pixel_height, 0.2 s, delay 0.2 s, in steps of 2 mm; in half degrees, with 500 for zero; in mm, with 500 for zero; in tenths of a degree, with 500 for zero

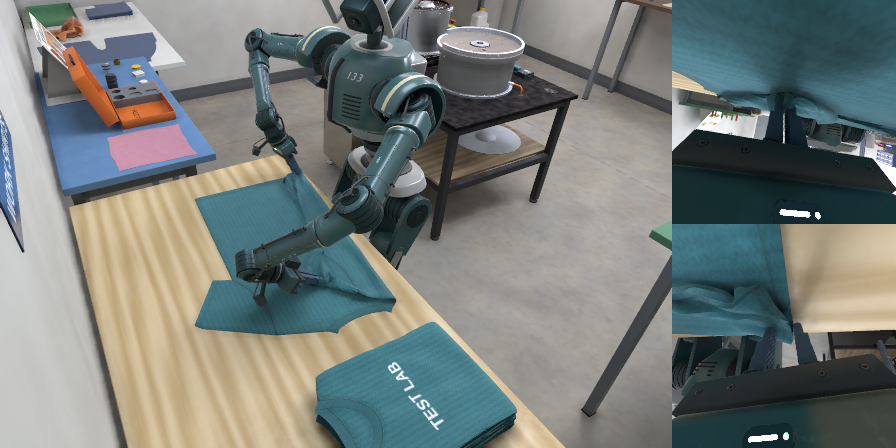R -121 918 1490, 42 91 2, -48 21 85, 26. L -41 921 951, 71 58 40, -49 0 87, 5. Base. Camera 1751, 1 61 79, 100 -2 0

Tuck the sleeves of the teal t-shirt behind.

R291166425504500506500 L312277415500500500501 B500500500
